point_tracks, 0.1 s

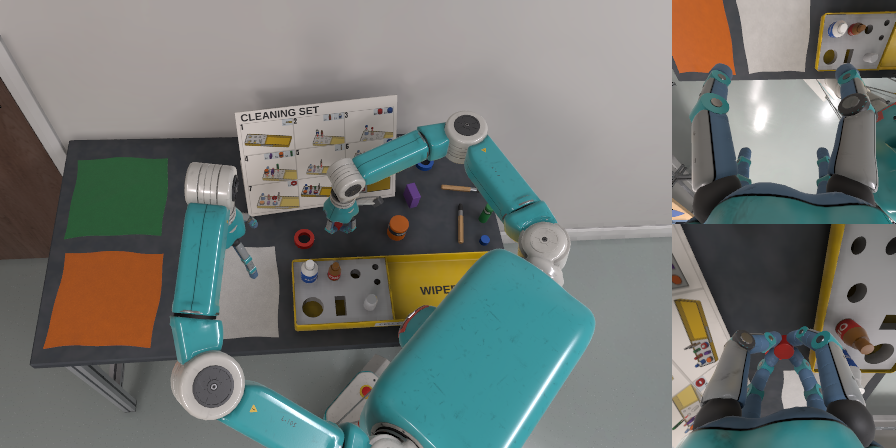R 6 2 1438, -7 48 87, -64 65 -41, 13, tips 0 -13 122, 13 0 122, 0 14 121, -14 0 122. L -205 45 1040, -8 48 87, 66 -63 41, 126, tips 0 73 123, 73 0 123, 0 -73 123, -73 0 123. Base. Camera 2167, 8 -48 -87
0: (341.4, 199.2, 1.333)
1: (341.5, 219.4, 1.445)
2: (333.2, 227.9, 1.431)
3: (0.000, -0.013, 0.122)
4: (0.013, 0.000, 0.122)
5: (0.000, 0.014, 0.121)
6: (-0.014, 0.000, 0.122)
10: (217.3, 215.4, 0.935)
11: (252.5, 222.5, 1.070)
12: (194.2, 274.1, 1.010)
13: (0.000, 0.073, 0.123)
14: (0.073, 0.000, 0.123)
15: (0.000, -0.073, 0.123)
16: (-0.073, 0.000, 0.123)
base: (0.000, 0.000, 0.000)

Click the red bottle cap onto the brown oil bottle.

0: (341.3, 205.6, 1.297)
1: (339.9, 227.5, 1.406)
2: (334.8, 232.8, 1.398)
3: (0.000, 0.018, 0.097)
4: (-0.026, 0.000, 0.082)
5: (0.000, -0.026, 0.083)
6: (0.026, 0.000, 0.082)
10: (217.3, 215.6, 0.935)
11: (252.4, 222.6, 1.070)
12: (194.1, 274.3, 1.010)
